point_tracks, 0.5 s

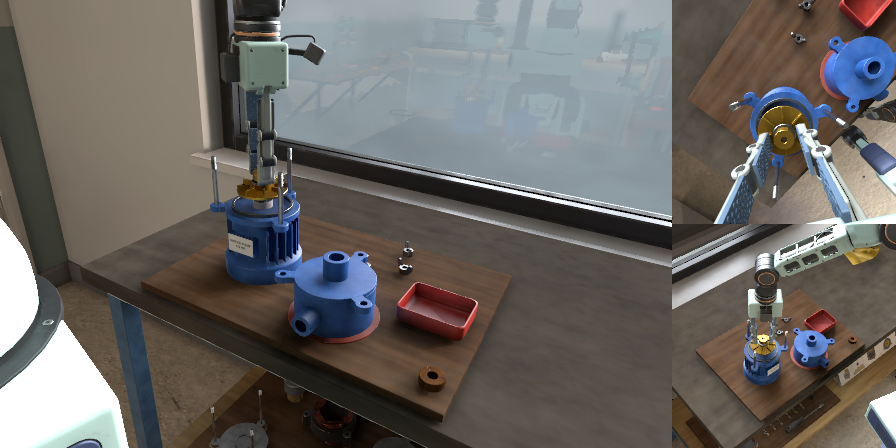R -116 -91 732, -4 90 43, 40 41 -82, 38. Base. Camera 423, 4 -90 -42
0: (258.0, 84.7, 0.680)
1: (255.5, 158.6, 0.755)
2: (265.7, 170.0, 0.708)
base: (0.000, 0.000, 0.000)

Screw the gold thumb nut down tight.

0: (257.2, 84.5, 0.680)
1: (241.2, 163.4, 0.731)
2: (278.6, 164.6, 0.732)
